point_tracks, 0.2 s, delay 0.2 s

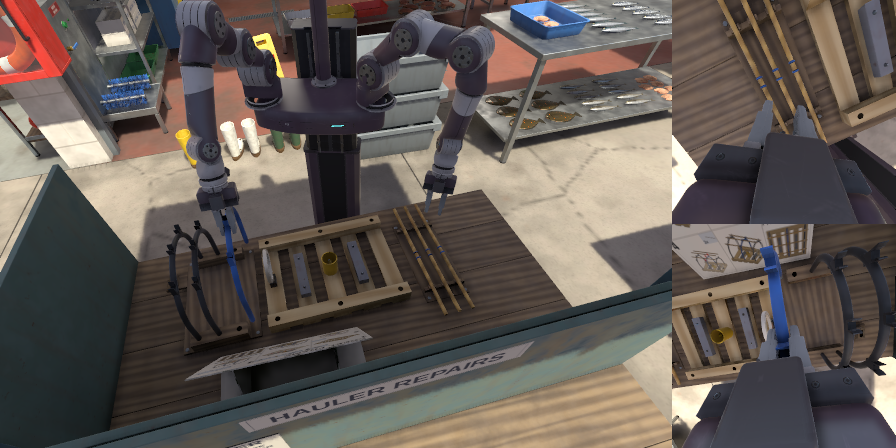R -292 13 943, 12 87 48, -97 19 -11, 18. L 326 -49 1160, -7 87 49, -93 -24 28, 32. Base. Camera 1033, -5 -66 -75
0: (215.0, 187.2, 0.886)
1: (234.5, 226.4, 0.945)
2: (220.3, 229.2, 0.941)
10: (440.6, 174.6, 1.100)
11: (424.8, 206.5, 1.167)
12: (440.5, 210.0, 1.152)
base: (0.000, 0.000, 0.000)

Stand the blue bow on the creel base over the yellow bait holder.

0: (248.3, 171.4, 0.877)
1: (262.9, 212.6, 0.935)
2: (255.4, 214.1, 0.933)
10: (440.8, 174.6, 1.101)
11: (425.0, 206.4, 1.167)
12: (440.7, 210.0, 1.152)
